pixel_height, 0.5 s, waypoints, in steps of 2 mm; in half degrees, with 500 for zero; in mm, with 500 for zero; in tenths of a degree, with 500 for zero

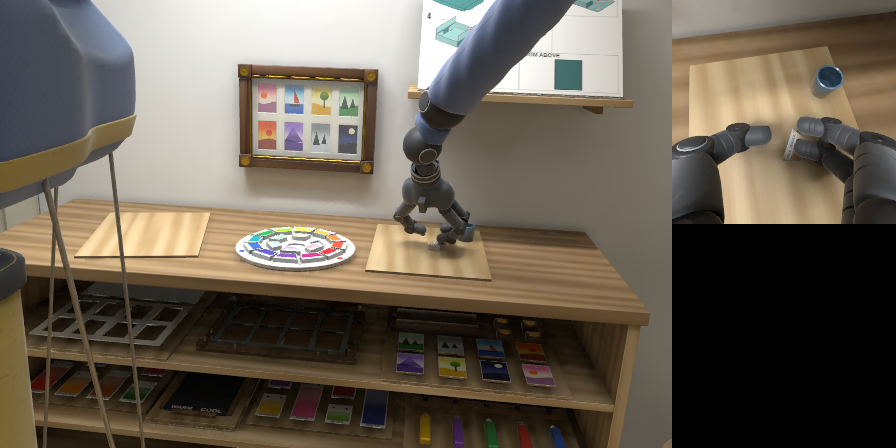R 231 430 1383, 21 84 49, 92 0 -39, 27, tips 0 -26 158, 15 24 160, -15 23 160. Base. Camera 1263, 1 29 96, 100 -3 0

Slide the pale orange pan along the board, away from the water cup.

R432240416500500500501t500500500i500500500m500503502 B500500500
